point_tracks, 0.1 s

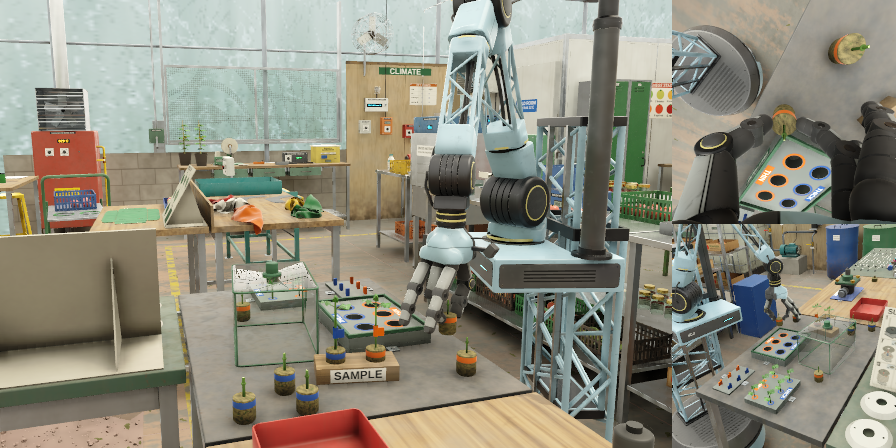R 231 177 1189, 1 99 16, -71 12 -69, 30, tips 0 -27 176, 30 106 171, 0 26 178, -30 106 171. Base. Camera 451, -1 -99 -16
0: (449.2, 252.0, 1.170)
1: (454.7, 306.8, 1.206)
2: (440.6, 312.1, 1.171)
3: (0.000, -0.027, 0.176)
4: (0.030, 0.106, 0.171)
5: (0.000, 0.026, 0.178)
6: (-0.030, 0.106, 0.171)
base: (0.000, 0.000, 0.000)

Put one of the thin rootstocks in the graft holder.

0: (431.3, 235.8, 1.198)
1: (436.1, 290.6, 1.228)
2: (424.4, 293.6, 1.206)
3: (0.000, -0.020, 0.174)
4: (0.030, 0.099, 0.175)
5: (0.000, 0.015, 0.175)
6: (-0.030, 0.099, 0.175)
